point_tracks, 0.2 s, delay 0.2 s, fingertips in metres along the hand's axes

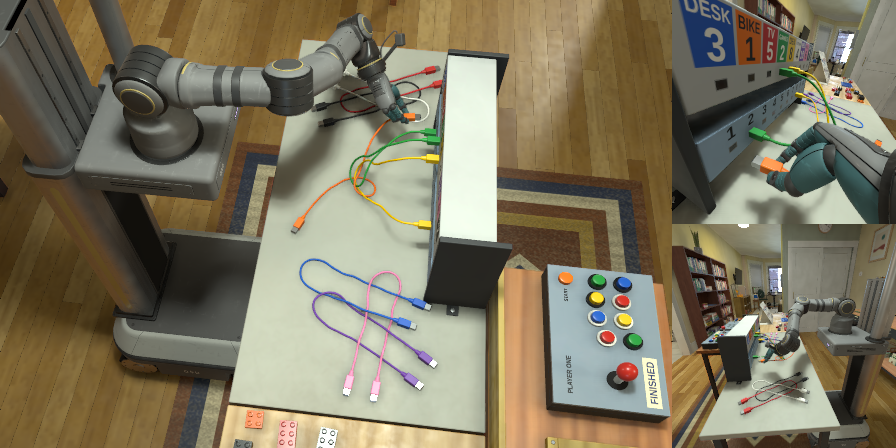R 155 -241 1521, 59 45 67, -6 85 -52, 4, tips 13 28 104, 13 50 106, 6 38 53. Base. Camera 1262, 0 -52 -86
0: (374.2, 84.0, 1.441)
1: (404.1, 111.3, 1.527)
2: (404.0, 119.5, 1.514)
3 thumb: (0.013, 0.028, 0.104)
4 index: (0.013, 0.050, 0.106)
5 middle: (0.006, 0.038, 0.053)
base: (0.000, 0.000, 0.000)

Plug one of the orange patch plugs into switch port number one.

0: (386.0, 83.8, 1.440)
1: (415.5, 112.7, 1.523)
2: (415.0, 119.6, 1.513)
3 thumb: (0.015, 0.039, 0.100)
4 index: (0.015, 0.038, 0.102)
